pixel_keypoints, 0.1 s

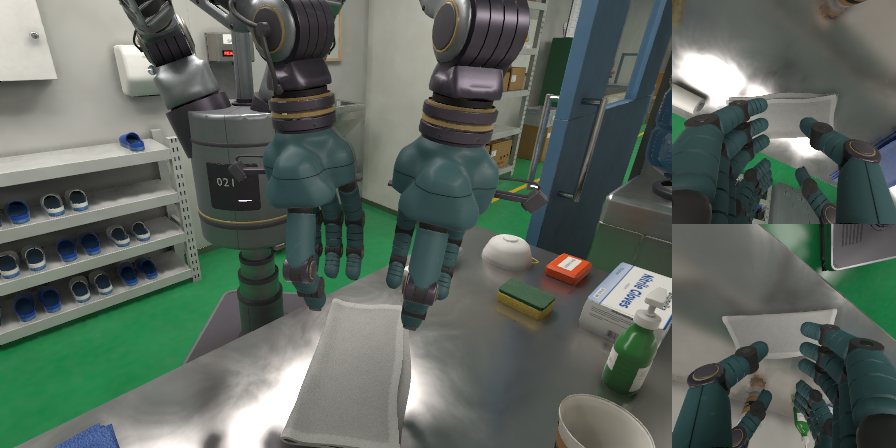R -19 82 600, 9 90 42, 27 -43 86, 54, tips 0 -42 232, 37 40 235, 0 40 234, -37 40 234. L 118 102 566, -9 88 46, -27 42 -87, 54, tips 0 42 232, 37 -40 235, 0 -40 235, -37 -40 235. Camera 493, 1 -91 -42

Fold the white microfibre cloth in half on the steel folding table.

R481473495485600492494563490t500501500i500499500m500500500r500499500 L598490514579622504580576513t500500500i500501500m500500500r500501500
